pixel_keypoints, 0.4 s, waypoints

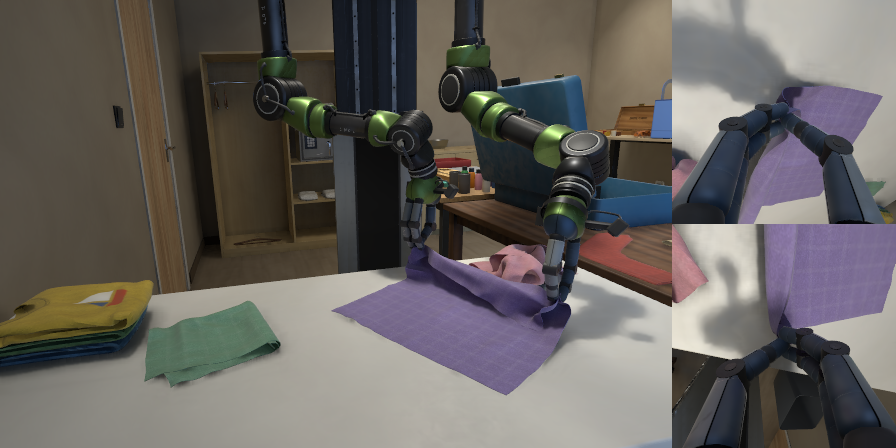R 178 40 928, -12 99 2, -74 -7 -67, 0, tips 0 -3 143, 12 3 146, -12 3 146. L 353 108 691, -12 99 6, -65 -3 -76, 0, tips 0 5 145, 12 -4 146, -12 -5 147. Base. Camera 1149, -4 -97 -24

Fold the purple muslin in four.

R600464536593543537589543537t500520487i500483491m500482491 L734505539719611535723610535t500477486i500518491m500520490 B500500500
